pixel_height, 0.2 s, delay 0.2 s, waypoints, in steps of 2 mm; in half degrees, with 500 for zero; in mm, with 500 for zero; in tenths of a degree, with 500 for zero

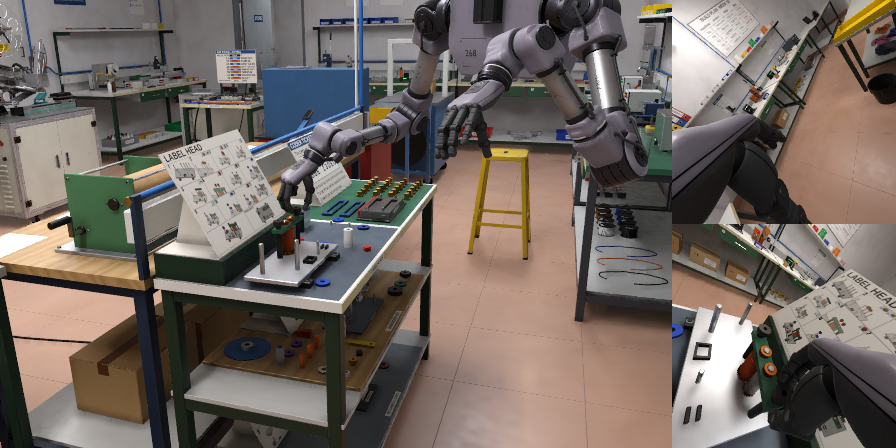R -120 485 1706, -4 100 -1, -86 -3 -51, 33, tips 15 23 124, 23 71 125, 5 71 125, -11 40 66, -27 37 59. L 241 228 1165, -1 98 -21, 84 12 52, 96, tips 15 12 123, 26 -105 124, 5 -106 125, -16 -106 122, -40 -102 103. Base. Camera 1424, -1 30 95, 100 2 0

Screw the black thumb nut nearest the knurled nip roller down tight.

R296207469499404499499t501501500i500500500m500500500r500500500l500500500 L464151598501500501500 B500500500
